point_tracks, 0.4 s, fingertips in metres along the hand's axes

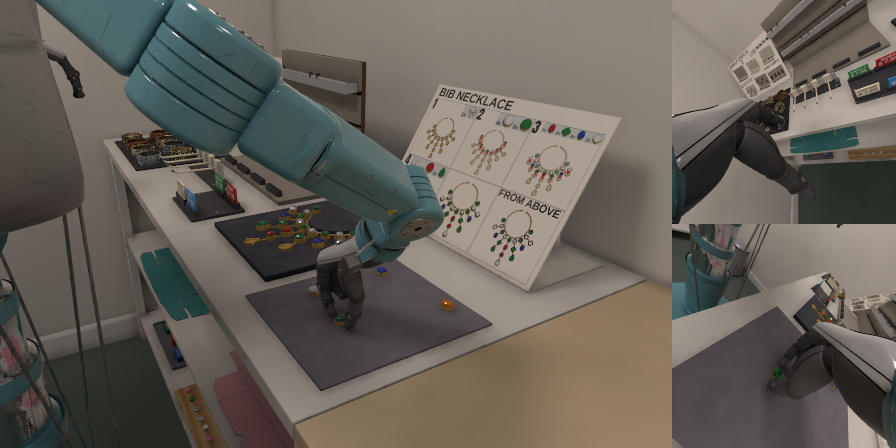R 6 128 736, 0 92 39, -60 -31 73, 14, tips 15 27 124, 15 67 125, 6 43 74. L -602 -273 1109, 0 92 39, -51 33 -80, 96, tips 15 12 123, 21 -106 124, 4 -106 125. Base. Camera 418, 0 -92 -39
0: (340.1, 235.7, 0.689)
1: (346.7, 318.3, 0.723)
2: (332.3, 308.0, 0.748)
3 thumb: (0.015, 0.027, 0.124)
4 index: (0.015, 0.067, 0.125)
5 middle: (0.006, 0.043, 0.074)
10: (40.9, 35.5, 1.063)
11: (26.6, 99.0, 1.063)
12: (77.6, 91.5, 1.155)
13 thumb: (0.015, 0.012, 0.123)
14 index: (0.021, -0.106, 0.124)
15 middle: (0.004, -0.106, 0.125)
base: (0.000, 0.000, 0.000)

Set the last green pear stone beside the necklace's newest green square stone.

0: (340.5, 236.4, 0.690)
1: (345.4, 317.6, 0.727)
2: (334.7, 309.9, 0.745)
3 thumb: (0.015, 0.033, 0.124)
4 index: (0.015, 0.060, 0.126)
10: (41.0, 35.5, 1.063)
11: (26.6, 99.0, 1.063)
12: (77.6, 91.6, 1.155)
